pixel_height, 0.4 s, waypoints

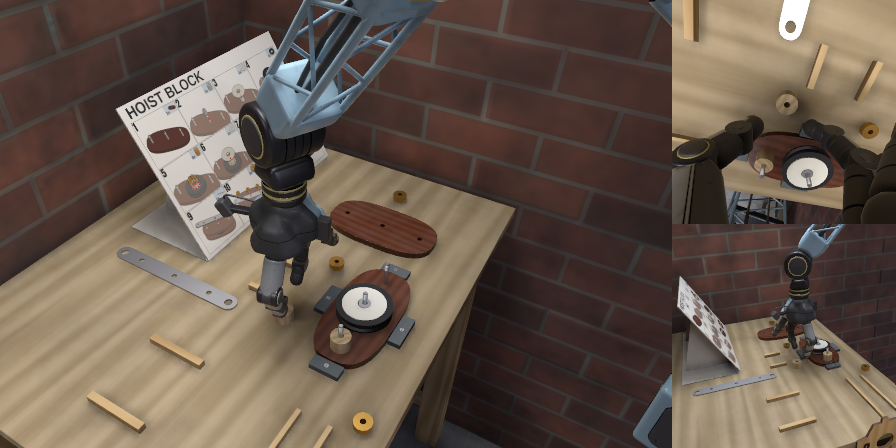R -64 612 604, -1 100 0, 31 0 95, 46, tips 0 -36 176, 30 125 157, 0 33 178, -30 122 159. Camera 688, 1 63 78, 100 -2 0

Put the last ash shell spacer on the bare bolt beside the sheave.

R282292059500485499501t500500500i500500500m500500500r500503497
